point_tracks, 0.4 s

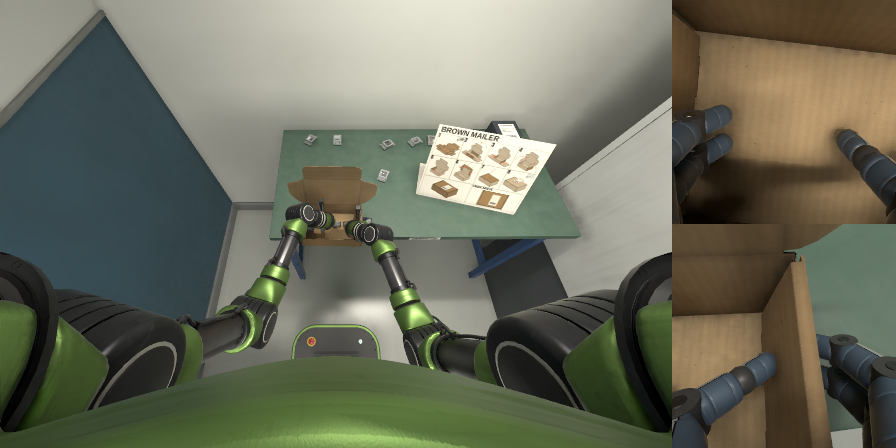R 90 -9 1000, 12 -22 97, 99 -3 -13, 15, tips 0 -13 141, 12 20 145, -12 19 145. L -52 9 1006, -4 17 99, 100 1 4, 76, tips 0 47 145, 12 -45 147, -12 -45 146. Base. Head 0 62. Camera 913, 0 -47 -88
0: (355.9, 227.7, 0.884)
1: (352.6, 221.0, 1.002)
2: (361.3, 220.7, 0.998)
3: (0.000, -0.013, 0.141)
4: (0.012, 0.020, 0.145)
5: (-0.012, 0.019, 0.145)
10: (322.0, 220.0, 0.888)
11: (333.9, 225.3, 1.008)
12: (310.8, 225.1, 1.004)
13: (0.000, 0.047, 0.145)
14: (0.012, -0.045, 0.147)
15: (-0.012, -0.045, 0.146)
base: (0.000, 0.000, 0.000)
head: (0.000, 1.082)

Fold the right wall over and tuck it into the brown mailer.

0: (358.5, 229.5, 0.890)
1: (355.9, 221.5, 1.006)
2: (360.9, 221.3, 1.004)
3: (0.000, 0.007, 0.131)
4: (0.012, -0.001, 0.137)
5: (-0.012, 0.003, 0.138)
10: (321.6, 221.4, 0.896)
11: (333.4, 226.7, 1.015)
12: (310.8, 226.5, 1.012)
13: (0.000, 0.047, 0.146)
14: (0.012, -0.046, 0.147)
15: (-0.012, -0.043, 0.148)
